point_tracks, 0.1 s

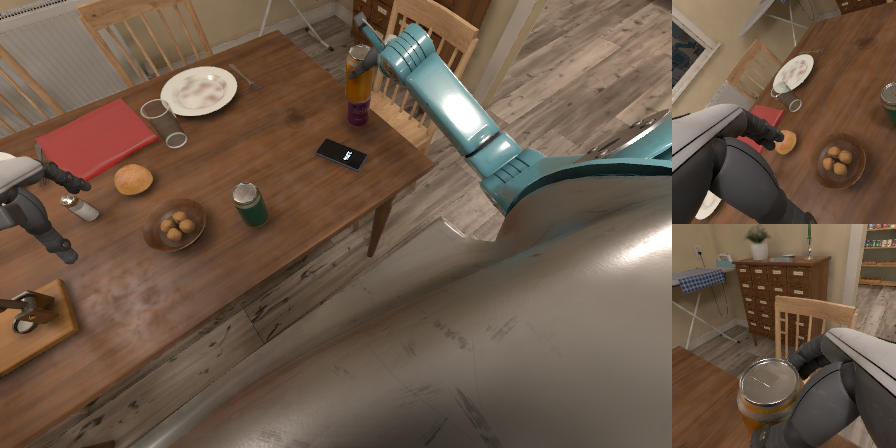R 63 -367 657, -56 -5 83, 61 -70 38, 58, tips 14 10 125, 21 84 125, 3 83 125. L -370 -8 398, 0 47 88, 29 84 -45, 96, tips 15 12 123, 21 -106 124, 4 -106 125. Camera 646, 0 -47 -88
0: (400.9, 39.8, 0.558)
1: (352.0, 73.4, 0.642)
2: (371.5, 56.9, 0.672)
3: (0.014, 0.010, 0.125)
4: (0.021, 0.084, 0.125)
5: (0.003, 0.083, 0.125)
10: (-23.1, 160.3, 0.292)
11: (66.7, 253.9, 0.372)
12: (77.1, 184.9, 0.424)
13: (0.015, 0.012, 0.123)
14: (0.021, -0.106, 0.124)
15: (0.004, -0.106, 0.125)

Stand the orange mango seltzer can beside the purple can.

0: (421.0, 49.7, 0.578)
1: (372.9, 79.4, 0.665)
2: (387.6, 66.2, 0.689)
3: (0.017, 0.046, 0.116)
4: (0.020, 0.059, 0.121)
5: (0.004, 0.069, 0.123)
10: (-23.2, 160.4, 0.292)
11: (66.7, 254.1, 0.372)
12: (77.0, 185.1, 0.424)
